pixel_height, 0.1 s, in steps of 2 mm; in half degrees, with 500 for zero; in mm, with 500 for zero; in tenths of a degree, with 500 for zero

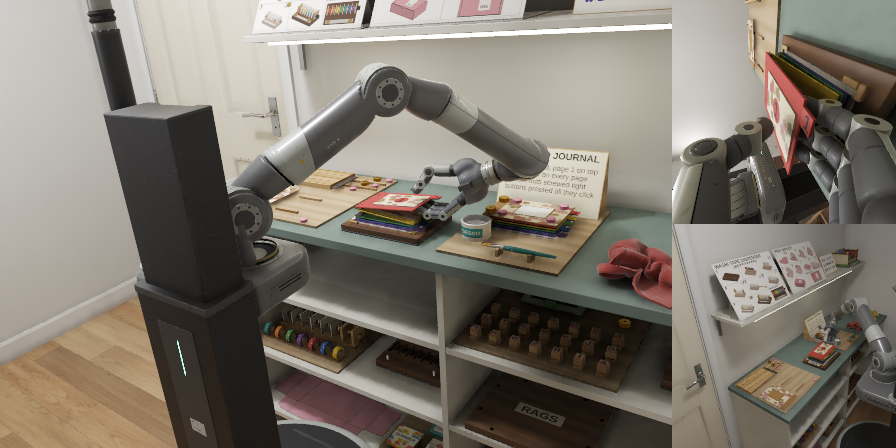R 171 525 1441, -83 38 40, 33 92 -20, 23, tips 0 -24 176, 30 21 177, 0 22 177, -30 22 178. Base. Camera 1435, -4 37 93, 99 11 0

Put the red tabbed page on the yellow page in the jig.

R422195455494500494506t500499500i500508502m500505501r500500500 B500500500
